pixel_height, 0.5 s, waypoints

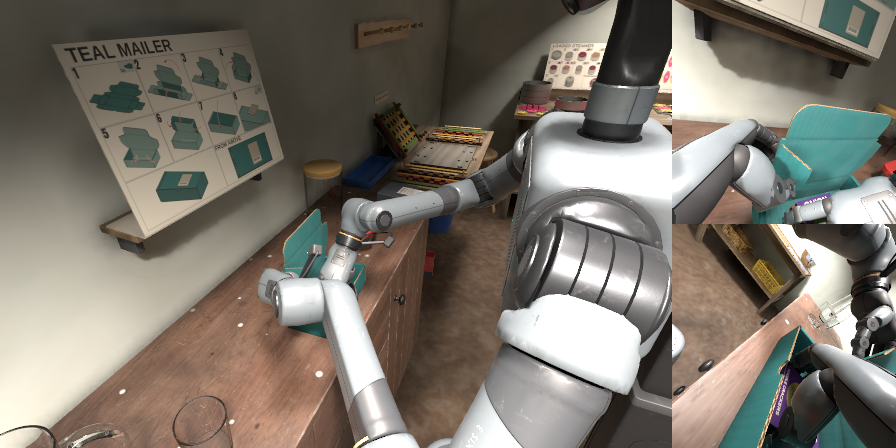R -25 610 696, -20 98 7, -41 -2 -91, 96, tips 16 -11 121, 29 104 124, 6 105 125, -18 105 121. L -111 509 643, 31 63 72, 93 -2 -38, 19, tips 17 -32 122, 25 -67 124, 6 -69 123, -14 -67 121. Base. Camera 626, -2 49 87, 100 4 0

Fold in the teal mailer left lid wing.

R335303002502500497489t503504501i500501499m500500499r500500500 L292278117504500498499t501501500i500501500m500501500r500501500 B500500500
